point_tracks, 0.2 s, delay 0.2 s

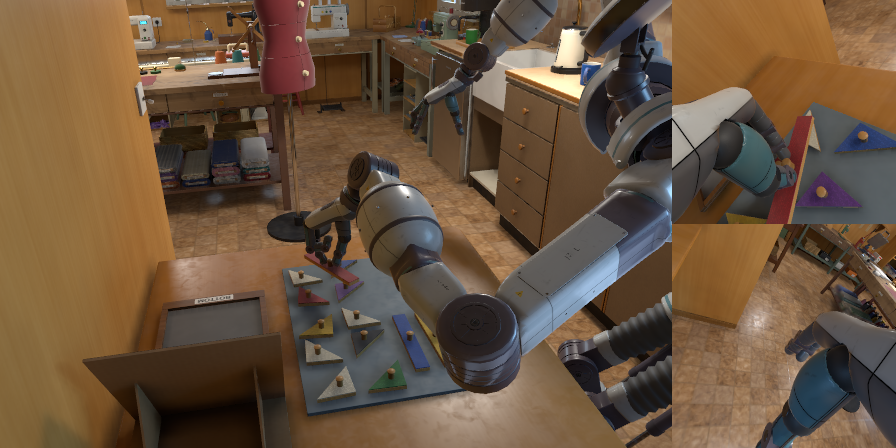R 327 -304 1766, 4 90 44, -97 -7 24, 119, tips 21 -14 152, 30 130 154, 6 130 155. L -15 79 1280, 6 89 45, 96 7 -28, 1, tips 21 -43 154, 24 -75 155, 8 -55 89. Base. Camera 738, -4 -90 -44
0: (438.3, 91.2, 1.714)
1: (458.7, 129.4, 1.750)
2: (415.0, 127.9, 1.783)
3: (0.021, -0.014, 0.152)
4: (0.030, 0.130, 0.154)
5: (0.006, 0.130, 0.155)
10: (325.1, 210.4, 1.227)
11: (333.0, 257.3, 1.277)
12: (324.4, 256.5, 1.283)
13: (0.021, -0.043, 0.154)
14: (0.024, -0.075, 0.155)
15: (0.008, -0.055, 0.089)
base: (0.000, 0.000, 0.000)

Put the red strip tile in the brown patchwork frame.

0: (438.4, 91.4, 1.714)
1: (458.8, 129.5, 1.750)
2: (415.1, 128.1, 1.783)
10: (277.0, 216.1, 1.212)
11: (286.3, 262.6, 1.266)
12: (277.7, 263.7, 1.263)
13: (0.022, -0.047, 0.153)
14: (0.025, -0.070, 0.154)
